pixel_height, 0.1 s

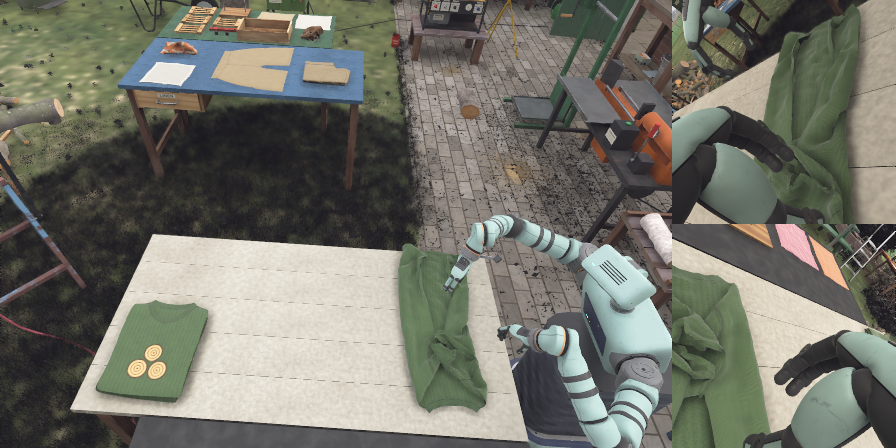R 452 1161 824, 0 100 1, -73 1 -68, 45, tips 13 11 104, 18 68 105, 3 68 105. L 592 1172 618, 0 100 0, 61 0 -79, 44, tips 13 -11 105, 18 -67 105, 3 -68 105. Base. Camera 1372, 3 73 68, 100 -4 0

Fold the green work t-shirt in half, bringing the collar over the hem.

R454284211500500500499t500500500i500500500m500500500 L511343200500500500501t500500500i500500500m500501500 B515555502
